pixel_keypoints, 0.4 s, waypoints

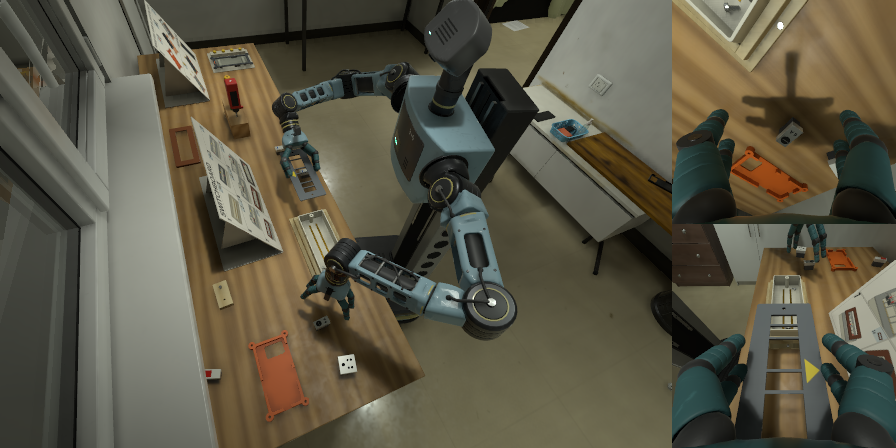R -112 -181 1082, 27 96 5, -92 27 -29, 80, tips 19 -48 131, 19 48 131, -19 50 131, -19 -50 131. L -23 213 893, -18 62 76, 91 40 -12, 112, tips 19 66 131, 19 -66 131, -19 -66 131, -19 66 131. Base. Camera 933, 9 -57 -81

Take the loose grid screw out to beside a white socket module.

R456367500481413501451423499t500500500i500500500m500456494r500544494 L481543525497574552452573503t500500500i500500500m500500500r500499500 B500500500
